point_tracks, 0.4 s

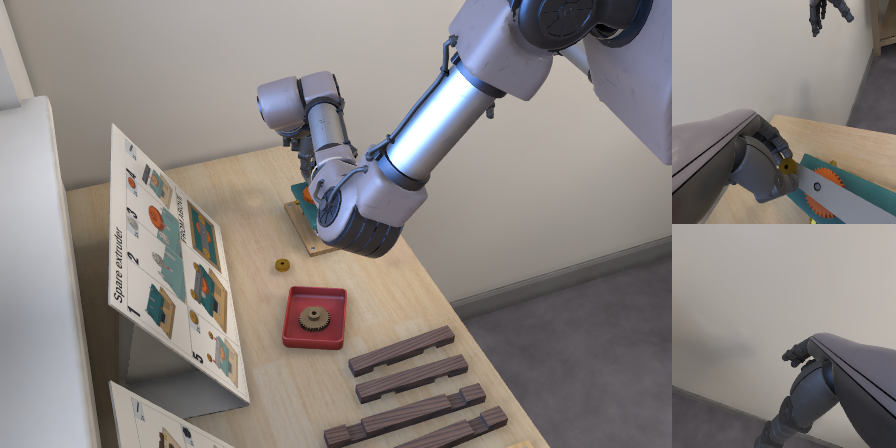R 315 -272 1470, 0 76 65, -20 -64 74, 96, tips 15 -12 123, 26 105 124, 5 106 125, -16 106 122, -40 102 103. L -51 -115 1300, 0 75 66, -23 64 -73, 20, tips 15 -27 124, 22 -62 125, 5 -62 125, -11 -40 66, -27 -38 59. Base. Camera 1720, 0 -76 -65
0: (487.5, 47.3, 1.392)
1: (489.1, 112.0, 1.427)
2: (470.1, 85.5, 1.513)
3: (0.015, -0.012, 0.123)
4: (0.026, 0.105, 0.124)
5: (0.005, 0.106, 0.125)
6: (-0.016, 0.106, 0.122)
7: (-0.040, 0.102, 0.103)
10: (307.0, 109.7, 1.221)
11: (306.2, 169.4, 1.285)
12: (311.4, 157.6, 1.314)
13: (0.015, -0.027, 0.124)
14: (0.022, -0.062, 0.125)
15: (0.005, -0.062, 0.125)
16: (-0.011, -0.040, 0.066)
17: (-0.027, -0.038, 0.059)
base: (0.000, 0.000, 0.000)

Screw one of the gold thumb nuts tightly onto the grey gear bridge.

0: (487.6, 47.3, 1.392)
1: (489.2, 112.0, 1.427)
2: (470.1, 85.5, 1.513)
10: (306.5, 109.7, 1.220)
11: (305.0, 166.3, 1.292)
12: (311.8, 160.7, 1.305)
13: (0.019, -0.065, 0.107)
14: (0.020, -0.042, 0.117)
15: (0.005, -0.045, 0.116)
16: (-0.011, -0.040, 0.062)
17: (-0.027, -0.038, 0.056)
